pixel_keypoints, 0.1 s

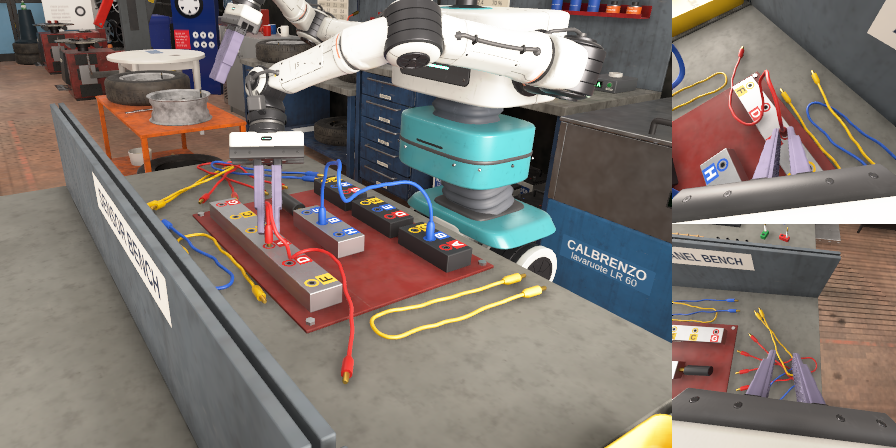R -275 -347 1278, -41 90 17, -46 -36 81, 30. L -117 5 948, 3 99 -16, -100 3 -6, 14. Base. Camera 1342, 1 -91 -41

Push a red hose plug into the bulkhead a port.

R400206500385282500379277500 L432419507429518511440519510 B500500500
